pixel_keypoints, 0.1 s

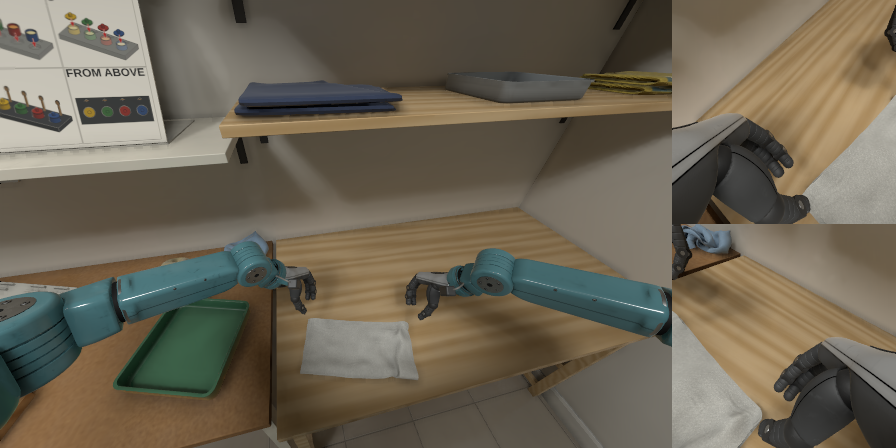R 209 217 583, -26 89 37, -24 -43 87, 33, tips 15 23 124, 21 71 125, 4 71 126. L -77 208 595, 25 90 36, -30 42 -86, 34, tips 16 -22 124, 21 -71 125, 4 -71 125. Base. Head -12 38. Camera 632, 0 -79 -62

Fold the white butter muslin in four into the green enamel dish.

R597568498587640484571610509t500490500i500510500m500510500 L457560498465630486476601510t500510500i500490500m500489500 E499500
